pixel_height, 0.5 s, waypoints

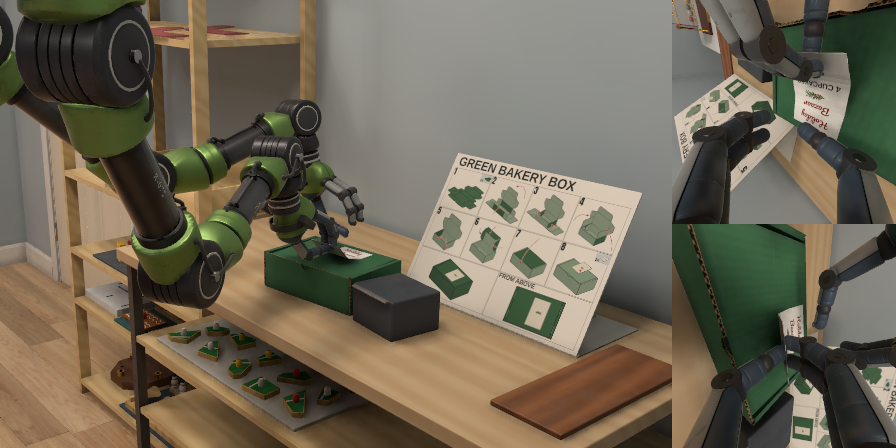R -13 505 1571, 52 63 57, 42 -78 47, 0, tips 0 -5 144, 12 6 146, -12 6 146. L 31 476 1625, 61 67 -43, -45 73 51, 29, tips 0 24 145, 12 -22 146, -12 -23 147. Base. Camera 614, 0 28 96, 100 -1 0

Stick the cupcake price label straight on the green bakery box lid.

R324247104493500507500t500519490i500483491m500482490 L353243100501498500499t500500500i500500500m500500500 B500500500
